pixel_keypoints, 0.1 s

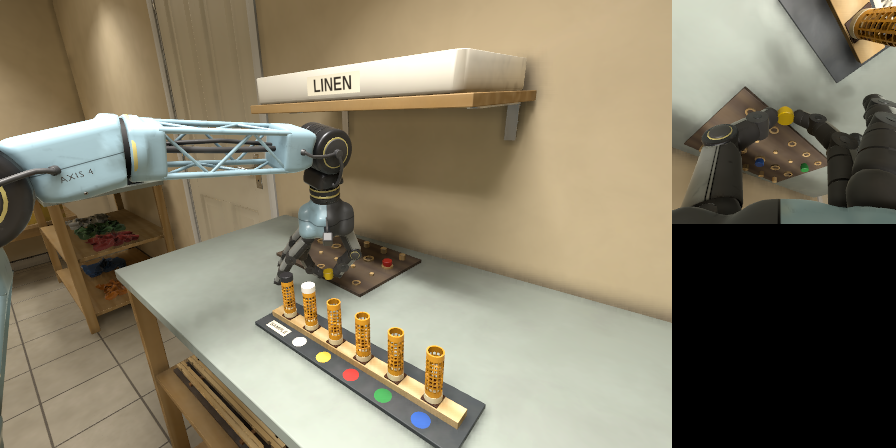R -15 101 760, 3 86 50, -100 3 1, 17, tips 0 -19 174, 30 108 170, 0 21 177, -30 108 170. Camera 416, -5 -94 -33

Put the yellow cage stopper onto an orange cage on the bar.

R479484426488560428479560433t500532483i500492505m500451470r500492505
